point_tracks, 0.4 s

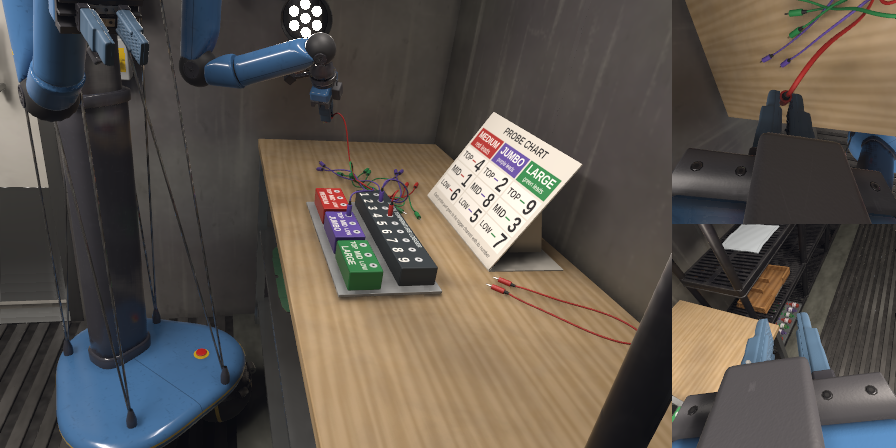R -242 -200 583, 54 70 -46, -78 21 -60, 27. L -25 -302 1413, 5 52 85, -27 83 -49, 10. Base. Camera 581, 10 -89 -44
0: (89.2, -4.0, 0.639)
1: (143.6, 47.9, 0.597)
2: (101.3, 48.1, 0.569)
10: (322.7, 80.8, 1.311)
11: (324.3, 117.8, 1.406)
12: (327.4, 109.9, 1.421)
base: (0.000, 0.000, 0.000)

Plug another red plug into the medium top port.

0: (88.9, -4.0, 0.639)
1: (143.4, 47.9, 0.597)
2: (101.2, 48.1, 0.569)
10: (315.0, 85.8, 1.249)
11: (332.9, 125.2, 1.326)
12: (332.7, 120.6, 1.340)
